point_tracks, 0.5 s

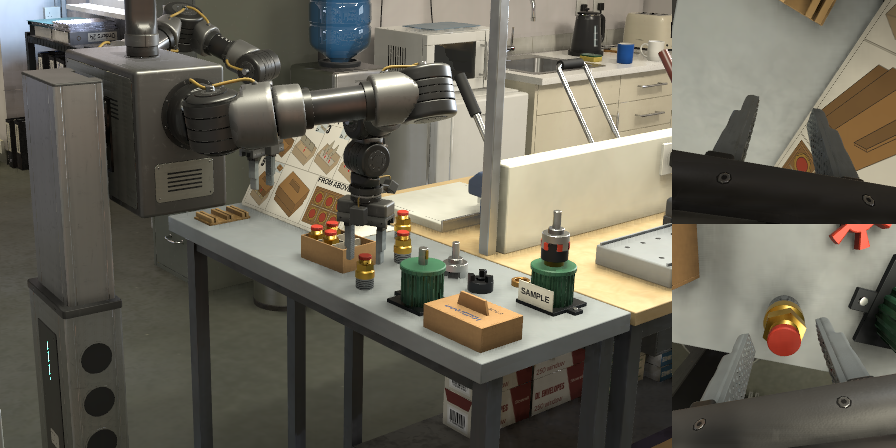R 60 66 2156, -1 96 29, 90 13 -42, 56. L -182 -102 2566, -1 96 29, 63 -22 75, 45. Base. Camera 754, 1 -96 -29
0: (364.8, 198.9, 2.121)
1: (347.5, 251.9, 2.172)
2: (380.7, 257.3, 2.140)
10: (260.6, 133.9, 2.531)
11: (270.1, 179.1, 2.590)
12: (252.3, 184.1, 2.541)
base: (0.000, 0.000, 0.000)

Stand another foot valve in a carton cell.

0: (365.0, 199.0, 2.122)
1: (358.1, 253.7, 2.162)
2: (370.2, 255.7, 2.151)
10: (260.7, 133.9, 2.531)
11: (270.2, 179.1, 2.590)
12: (252.4, 184.1, 2.541)
